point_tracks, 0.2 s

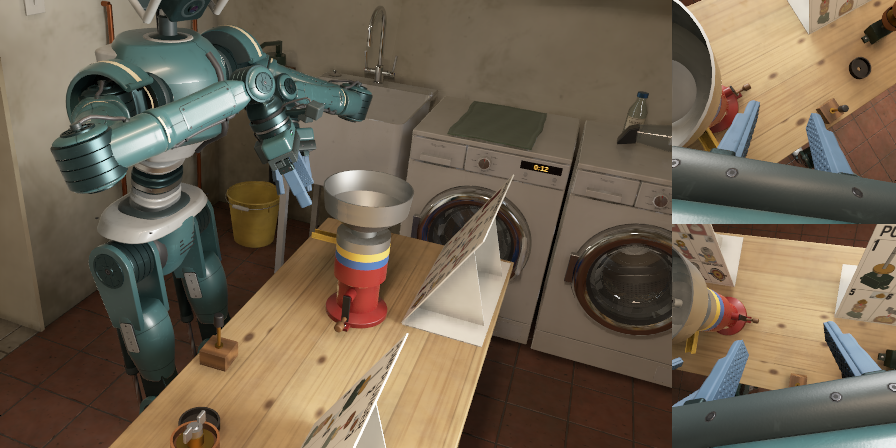R -56 -63 1189, 41 81 42, 0 46 -89, 80. L -88 -77 1382, 16 99 -5, -90 12 -42, 50. Base. Camera 914, 7 -89 -46
0: (274.5, 130.2, 1.139)
1: (305.3, 177.2, 1.234)
2: (302.9, 200.0, 1.145)
10: (284.1, 130.4, 1.388)
11: (277.4, 188.2, 1.367)
12: (308.3, 184.8, 1.397)
base: (0.000, 0.000, 0.000)

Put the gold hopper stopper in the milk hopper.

0: (274.3, 129.9, 1.139)
1: (305.1, 177.0, 1.233)
2: (302.7, 199.7, 1.145)
10: (271.6, 151.7, 1.383)
11: (261.2, 209.4, 1.360)
12: (293.9, 207.1, 1.383)
